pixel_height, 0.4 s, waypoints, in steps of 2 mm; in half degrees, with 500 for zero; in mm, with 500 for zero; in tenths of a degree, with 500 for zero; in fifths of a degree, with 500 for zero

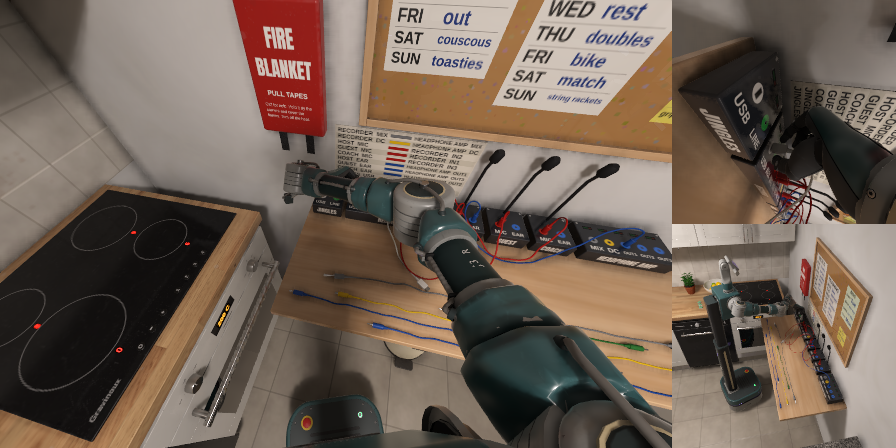R 58 550 545, 75 65 -14, 16 2 99, 12, tips 15 28 124, 15 66 125, 6 44 74, -10 40 66, -21 39 60. Base. Head -7 52. Camera 1537, 0 79 62, 100 0 0

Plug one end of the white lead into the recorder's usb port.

R354195493495500501497t500504500i500496500m500500500r500500500l500500500 B500500500
